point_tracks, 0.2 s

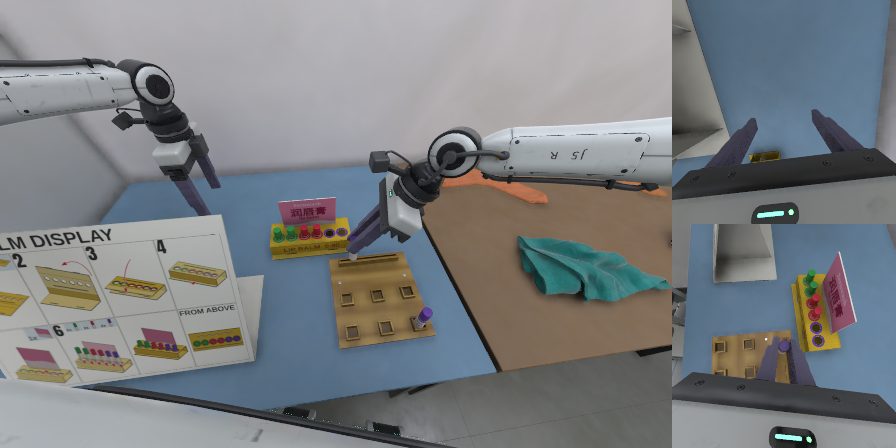R 39 41 487, -49 55 68, 11 -73 67, 18. L -322 -66 571, -1 66 75, -13 -75 65, 102. Base. Head 8 48. Camera 499, 0 -67 -74
0: (389.1, 209.4, 0.405)
1: (352.4, 248.9, 0.474)
2: (353.4, 235.1, 0.500)
10: (185.7, 155.2, 0.481)
11: (214.1, 182.0, 0.611)
12: (202.8, 214.1, 0.532)
base: (0.000, 0.000, 0.000)
head: (0.141, 0.838)

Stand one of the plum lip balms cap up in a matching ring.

0: (369.9, 194.3, 0.436)
1: (338.0, 232.7, 0.507)
2: (339.6, 221.2, 0.530)
10: (185.6, 155.2, 0.481)
11: (214.1, 182.0, 0.611)
12: (202.8, 214.1, 0.532)
head: (0.139, 0.836)
